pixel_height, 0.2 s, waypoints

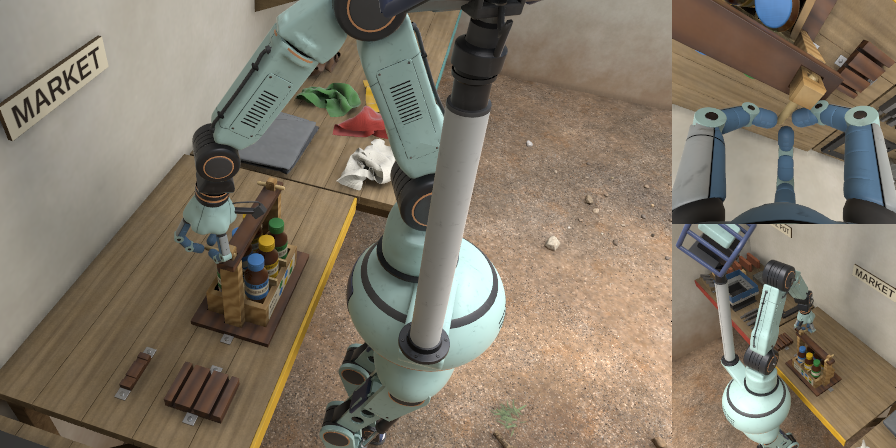R -191 809 750, -15 99 4, -32 -1 -95, 16, tips 0 -17 131, 17 8 130, -9 8 133. Base. Camera 1041, 6 69 72, 100 -8 0

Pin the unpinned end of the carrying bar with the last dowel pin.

R197248231500504499503t500499501i498500502m494502500 B500500500
